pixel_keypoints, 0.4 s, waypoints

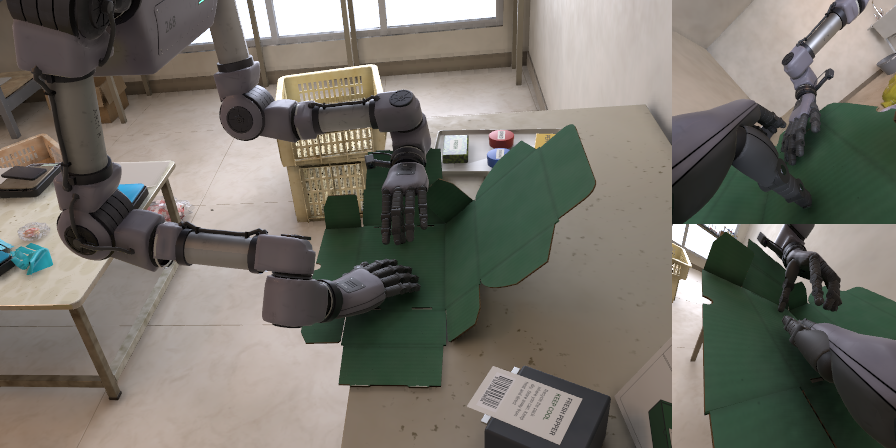R 55 155 1125, 32 62 72, 67 -69 29, 27, tips 56 104 75, 30 143 97, 5 149 107, -20 140 102, -44 122 85. L 109 22 1160, 4 100 -2, 26 1 97, 96, tips 17 7 125, 26 -104 125, 5 -106 125, -16 -107 122, -40 -102 103. Base. Camera 1512, -13 -83 -54

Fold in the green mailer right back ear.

R503605410513688411526662416t501500500i500500500m499483514r501491508l500500500 L555427505564527504552528504t498508497i500498499m500499500r500499500l500499500
